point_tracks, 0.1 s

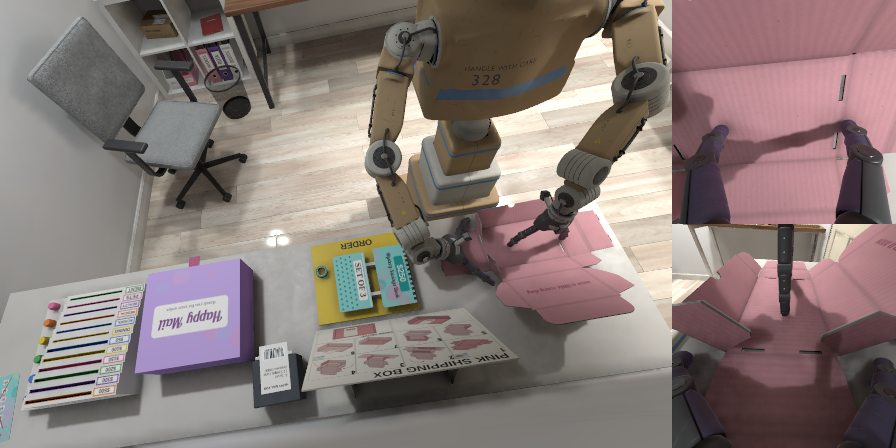R 439 77 980, 92 4 38, 15 88 -46, 126, tips 0 -101 126, 0 102 129. L 594 48 966, 13 50 85, 99 -14 -6, 126, tips 0 75 146, 0 -74 146. Base. Camera 1767, -12 -44 -89
0: (449.9, 248.3, 0.934)
1: (473.1, 227.3, 1.013)
2: (490.4, 271.8, 0.947)
3: (0.000, -0.101, 0.126)
4: (0.000, 0.102, 0.129)
10: (553.9, 218.1, 0.863)
11: (561.3, 235.6, 0.961)
12: (510.6, 242.5, 0.971)
13: (0.000, 0.075, 0.146)
14: (0.000, -0.074, 0.146)
base: (0.000, 0.000, 0.000)

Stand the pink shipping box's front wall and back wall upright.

0: (459.2, 246.6, 0.934)
1: (481.7, 225.8, 1.013)
2: (499.5, 270.3, 0.946)
3: (0.000, -0.102, 0.126)
4: (0.000, 0.103, 0.128)
10: (553.0, 218.7, 0.869)
11: (558.6, 236.3, 0.967)
12: (511.4, 242.5, 0.975)
13: (0.000, 0.072, 0.147)
14: (0.000, -0.070, 0.148)
